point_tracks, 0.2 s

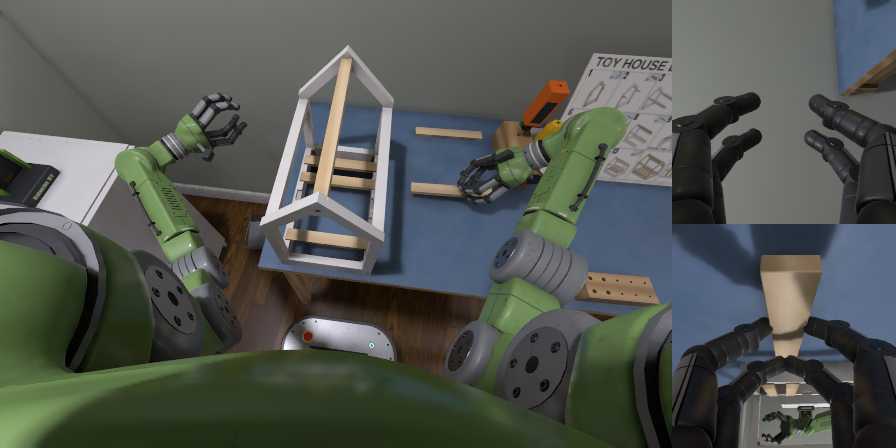R 339 -98 699, -55 30 78, -13 89 -43, 24, tips 19 -16 146, 18 24 146, -18 6 143, -18 -5 142. L -262 -285 691, 74 -61 30, 0 44 90, 40, tips 18 28 146, 18 -28 146, -18 -28 147, -18 28 147. Base. Camera 647, 0 -44 -90
0: (514.1, 163.9, 0.605)
1: (464.1, 178.6, 0.708)
2: (465.4, 192.5, 0.689)
3: (0.019, -0.016, 0.146)
4: (0.018, 0.024, 0.146)
5: (-0.018, 0.006, 0.143)
6: (-0.018, -0.005, 0.142)
10: (191.7, 136.2, 0.655)
11: (237.3, 121.6, 0.718)
12: (229.4, 102.7, 0.664)
13: (0.018, 0.028, 0.146)
14: (0.018, -0.028, 0.146)
15: (-0.018, -0.028, 0.147)
16: (-0.018, 0.028, 0.147)
base: (0.000, 0.000, 0.000)

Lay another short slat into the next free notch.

0: (514.2, 163.9, 0.606)
1: (464.4, 180.9, 0.705)
2: (465.2, 190.0, 0.693)
3: (0.019, 0.002, 0.138)
4: (0.018, -0.003, 0.136)
5: (-0.018, -0.007, 0.136)
6: (-0.018, 0.008, 0.136)
10: (191.9, 136.2, 0.655)
11: (237.4, 121.6, 0.718)
12: (229.5, 102.7, 0.664)
13: (0.018, 0.029, 0.146)
15: (-0.018, -0.029, 0.146)
